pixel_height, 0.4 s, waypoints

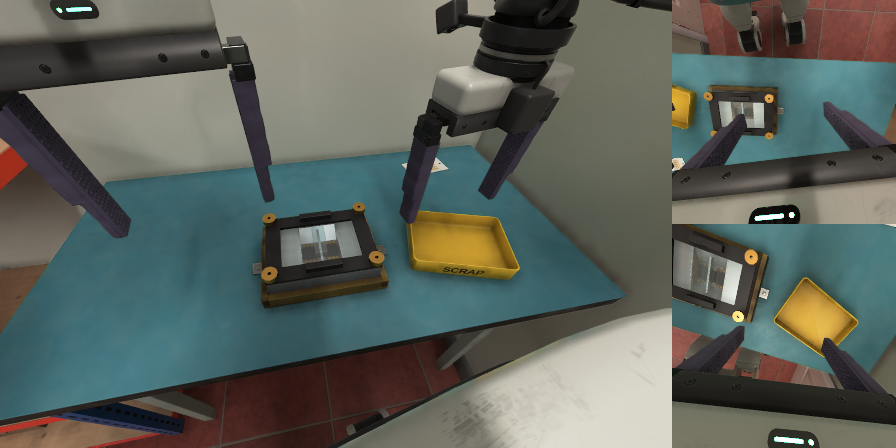R 163 242 273, 0 100 0, 93 0 36, 128. L -140 172 189, 0 100 0, -93 0 -36, 128. Base. Camera 406, 0 73 68, 100 0 0

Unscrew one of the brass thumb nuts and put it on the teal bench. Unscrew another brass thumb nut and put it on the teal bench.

R450199165500500500500 L194202235500500500500 B518500495
